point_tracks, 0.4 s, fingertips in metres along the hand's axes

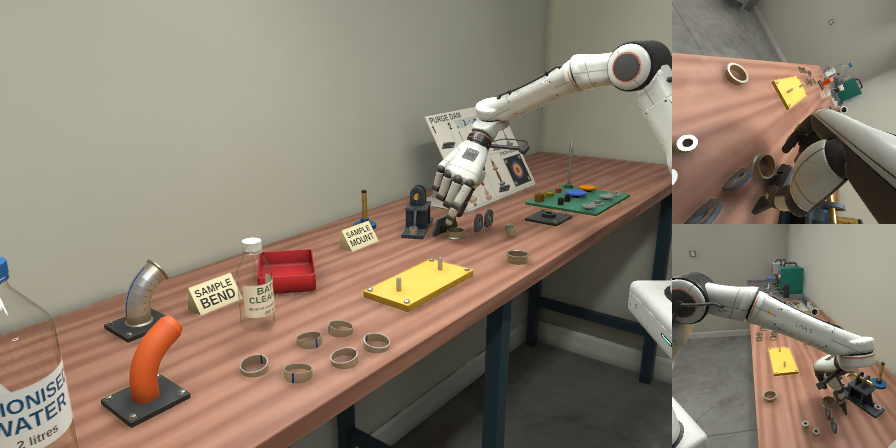R 318 -24 1623, -24 88 42, -46 28 -84, 43, tips 22 22 176, 22 111 178, 9 62 105, -14 57 93, -31 56 85. Base. Camera 525, -4 -96 -29
0: (468.8, 173.1, 1.573)
1: (457.3, 210.9, 1.650)
2: (450.4, 217.1, 1.597)
3 thumb: (0.022, 0.022, 0.176)
4 index: (0.022, 0.111, 0.178)
5 middle: (0.009, 0.062, 0.105)
6 ring: (-0.014, 0.057, 0.093)
7 little: (-0.031, 0.056, 0.085)
base: (0.000, 0.000, 0.000)

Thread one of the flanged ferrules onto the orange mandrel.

0: (468.8, 173.7, 1.572)
1: (457.2, 211.7, 1.647)
2: (450.7, 217.6, 1.598)
3 thumb: (0.022, 0.026, 0.176)
4 index: (0.022, 0.107, 0.178)
7 little: (-0.030, 0.055, 0.085)
